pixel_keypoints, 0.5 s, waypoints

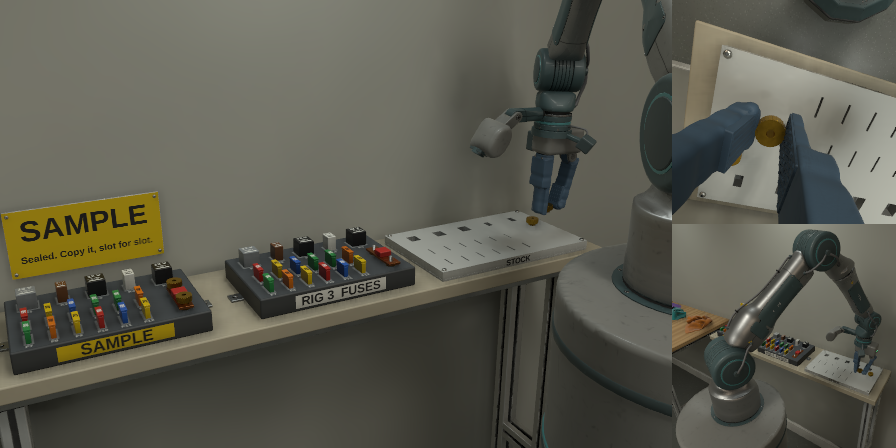R 381 -32 1339, -3 95 31, -90 11 -42, 21. Base. Camera 489, -2 -94 -34

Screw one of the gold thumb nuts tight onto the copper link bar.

R619394430618496428609497434 B500500500
